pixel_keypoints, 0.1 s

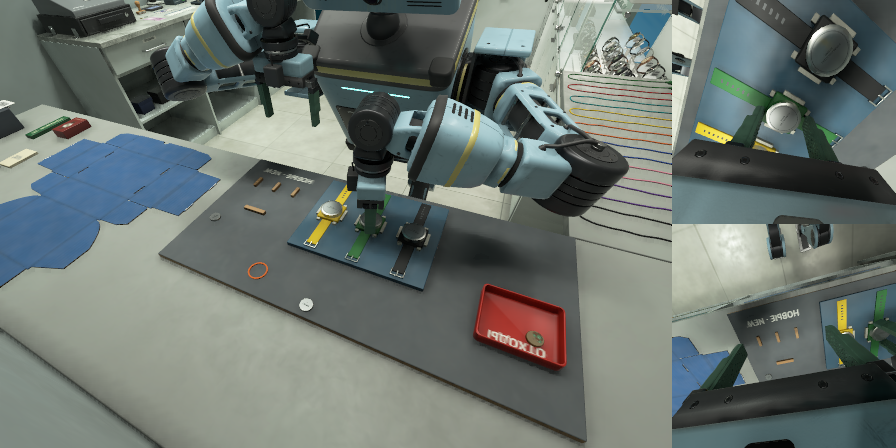R -98 -239 680, 5 70 71, 89 29 -35, 110. L 71 -15 631, 5 69 72, -13 72 -68, 55. Base. Camera 493, -5 -70 -71

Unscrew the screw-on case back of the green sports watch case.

R445248500 L535417504533509504535470504 B500500500
